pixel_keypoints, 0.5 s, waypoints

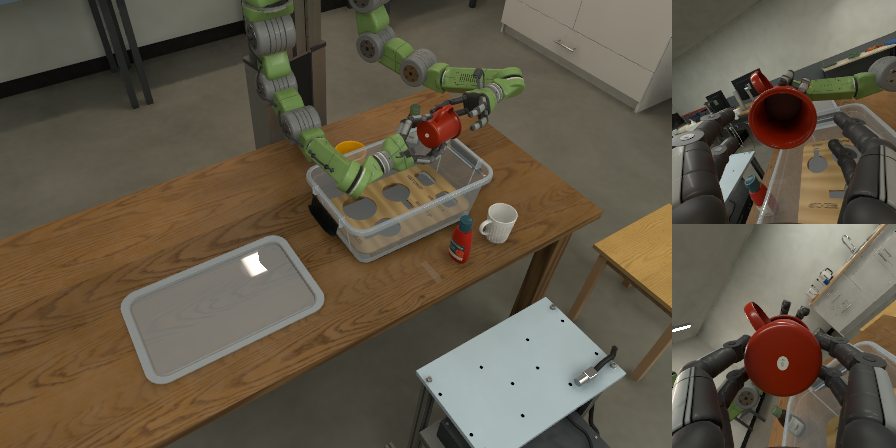R 248 -236 1418, 81 -51 29, 47 86 19, 66, tips 19 -42 146, 18 40 146, -18 39 146, -18 -40 146. L 315 -282 1461, -73 50 -47, -63 -22 75, 110, tips 18 63 146, 18 -63 147, -18 -63 147, -18 63 146. Base. Camera 1939, 0 -69 -72

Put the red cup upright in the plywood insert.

R558395500588345501600381499t500516497i501475495m501478496r501525495 L633324487589348482623353489t500494500i500510500m500509500r500490500 B500500500
